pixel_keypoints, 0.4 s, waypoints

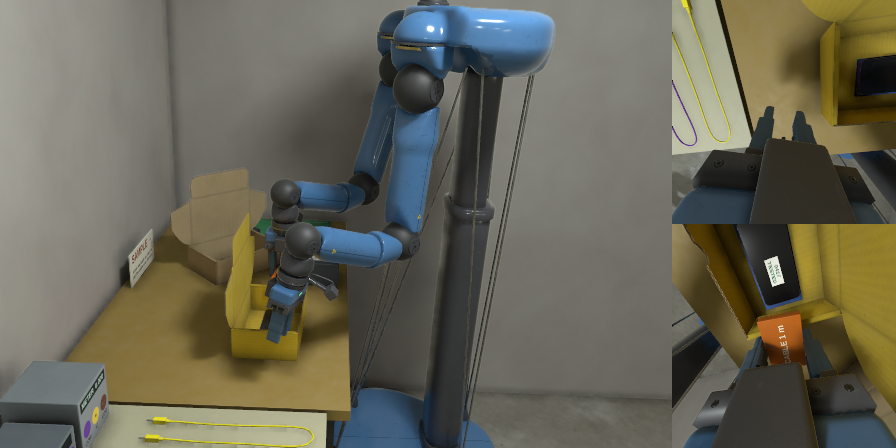R -140 131 1613, -4 93 35, -99 -9 12, 51. L -127 236 1304, -26 91 33, 32 -24 92, 29. Base. Camera 798, 4 -94 -34

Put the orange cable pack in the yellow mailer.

R442525460453590463430588458 L454588500446653500436667500 B500500500
